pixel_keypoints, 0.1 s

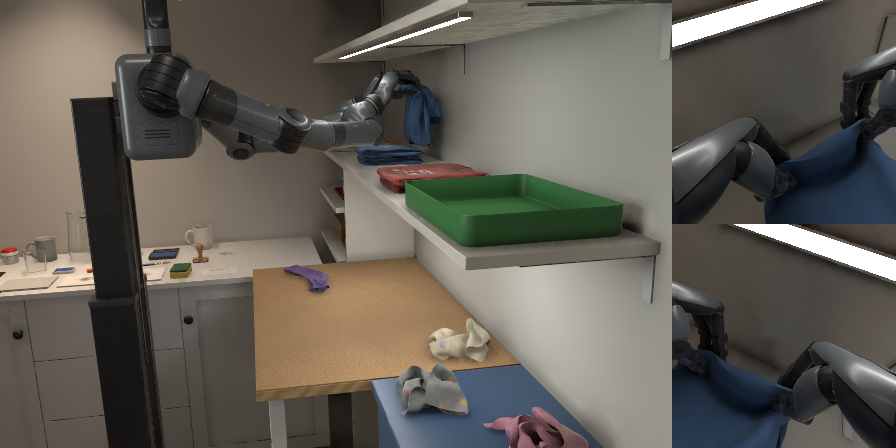R 227 -411 1826, 89 -5 45, 4 -98 -18, 3, tips 16 34 124, 24 53 126, 6 53 126, -13 48 122. L 216 -437 1945, 98 10 -19, -5 97 25, 6, tips 16 -32 124, 24 -55 126, 6 -54 127, -13 -50 122. Base. Camera 1463, -4 -97 -22

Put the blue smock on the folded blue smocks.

R540293500574301500575293501t505534485i498478490m500487493r500500500 L530293501566301500567293501t505465485i498525489m500513492r500503499 B500500500
